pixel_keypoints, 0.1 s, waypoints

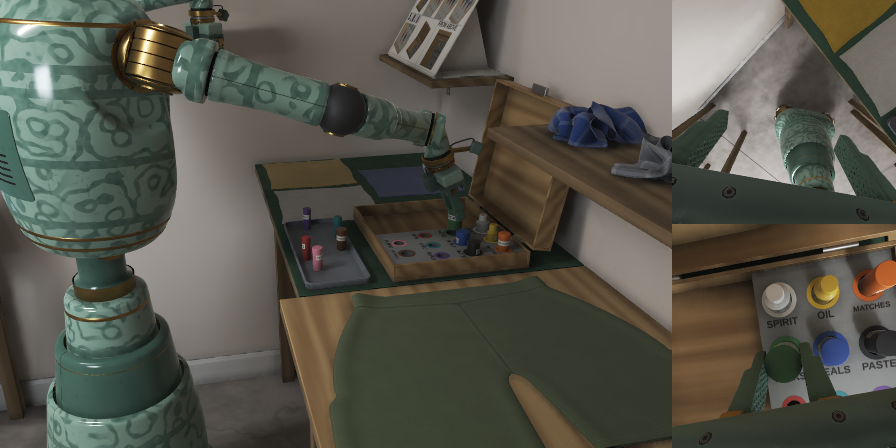R 268 -27 1491, 35 83 44, 28 36 -89, 32. L -347 -415 1782, 1 93 38, 72 26 -65, 110. Base. Camera 630, -1 -92 -38

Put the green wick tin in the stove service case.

R603416502613479500622490504 L367199500 B500500500
